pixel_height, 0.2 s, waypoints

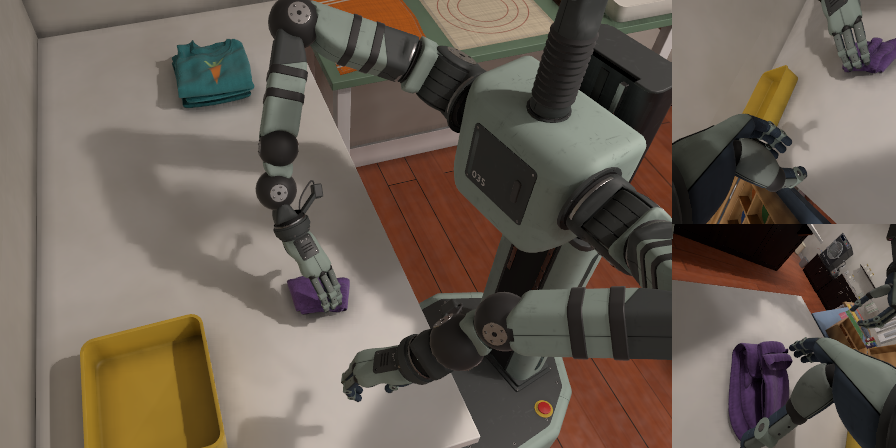R -36 954 662, 0 100 1, 59 1 -80, 81, tips 13 -22 97, 17 101 97, 3 101 99, -11 101 95. L 57 864 413, -1 100 0, 99 1 -14, 31, tips 12 -18 104, 18 -61 105, 3 -61 106, -11 -61 102. Base. Camera 1001, 0 76 64, 100 0 0

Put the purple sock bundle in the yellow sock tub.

R316282045t500499500i500500500m500500500r500500500 L374384137t500500500i500500500m500500499r500501500 B500500500
